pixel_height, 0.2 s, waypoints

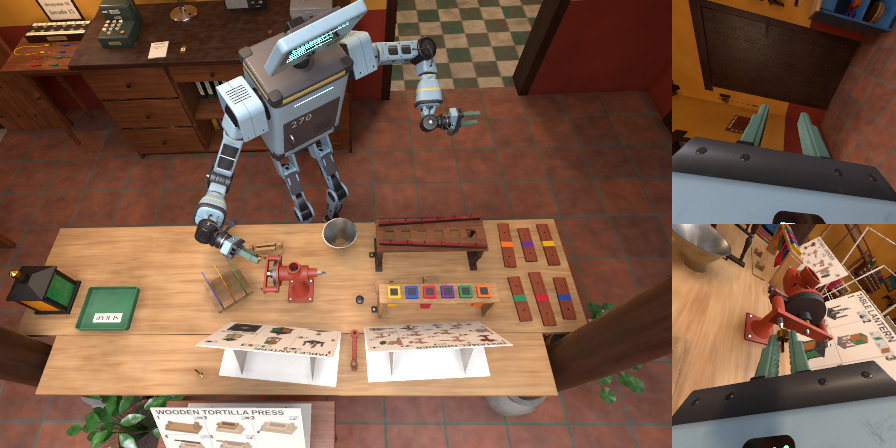R -359 1284 630, 86 33 -40, 0 -77 -64, 14. L 550 1272 1288, 100 -2 9, 2 100 2, 42. Base. Camera 1454, -4 86 51, 100 5 0

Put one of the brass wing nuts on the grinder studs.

R257258170501499500487 L475117181 B500500500
